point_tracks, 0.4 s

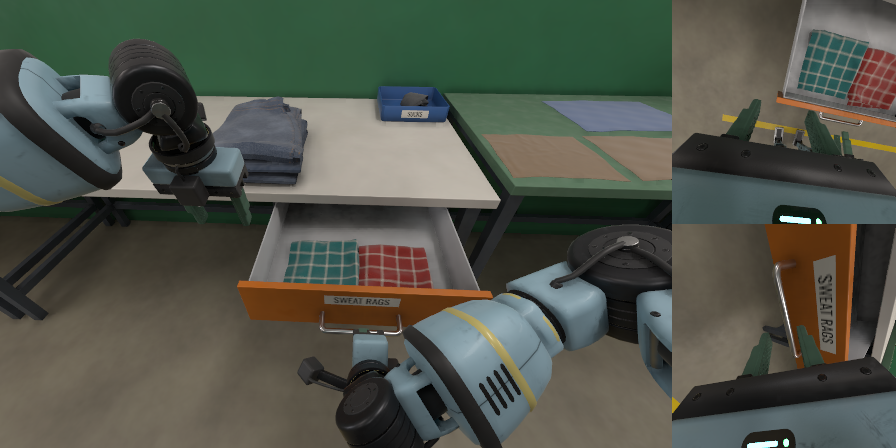R 50 221 493, 3 4 100, 3 -100 4, 36. L -182 -13 442, 0 59 81, 100 4 -3, 63. Base. Head 0 42. Camera 1234, 0 -74 -67
0: (369.3, 381.5, 0.373)
1: (362.2, 361.4, 0.492)
2: (363.0, 329.8, 0.494)
10: (190.6, 156.7, 0.346)
11: (247.5, 216.2, 0.441)
12: (197.2, 214.1, 0.444)
base: (0.000, 0.000, 0.000)
head: (0.000, 0.733)

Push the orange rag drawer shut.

0: (366.5, 366.9, 0.406)
1: (360.6, 351.4, 0.525)
2: (361.3, 321.9, 0.527)
10: (191.1, 156.3, 0.346)
11: (247.5, 215.8, 0.441)
12: (197.9, 213.8, 0.444)
head: (-0.003, 0.732)
